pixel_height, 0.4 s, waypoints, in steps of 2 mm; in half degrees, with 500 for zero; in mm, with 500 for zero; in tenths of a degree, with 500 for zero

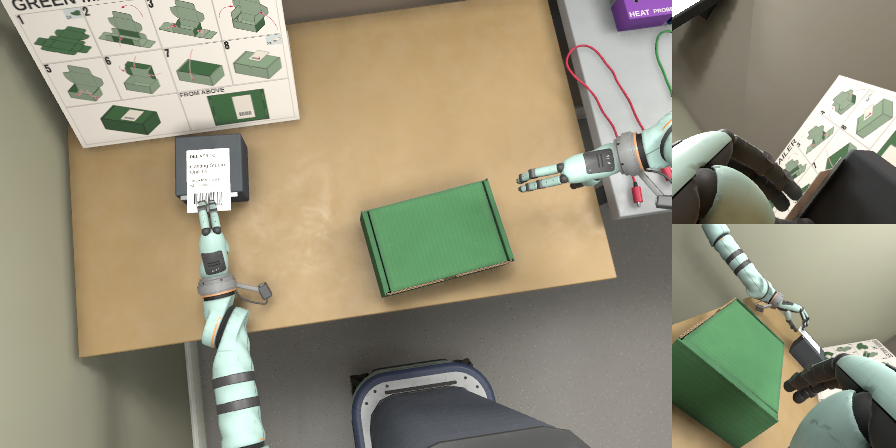R 350 859 238, -26 96 -2, -96 -26 -8, 81, tips 13 -11 103, 18 89 104, 3 89 106. L -221 915 207, -24 43 87, 3 90 -44, 16, tips 13 -24 104, 18 -52 106, 4 -53 105. Base. Camera 1810, 0 98 20, 100 0 0

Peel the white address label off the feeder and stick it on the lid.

R549184476500500500499t500501500i500499500 L210206448500500500486t500493500i500508500m500508500 B500500500
